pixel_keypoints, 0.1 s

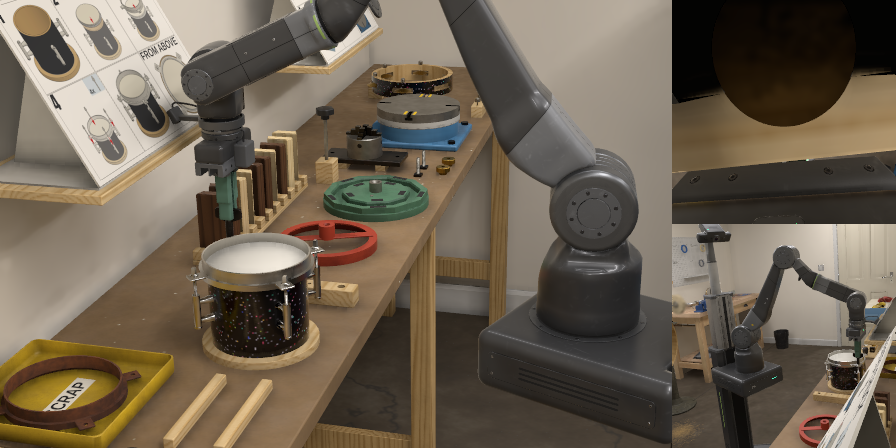R -167 -21 1740, 4 93 35, 33 -35 88, 5. Base. Camera 1618, -3 -93 -36

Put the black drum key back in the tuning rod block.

R387364499390477500394471498 B500500500
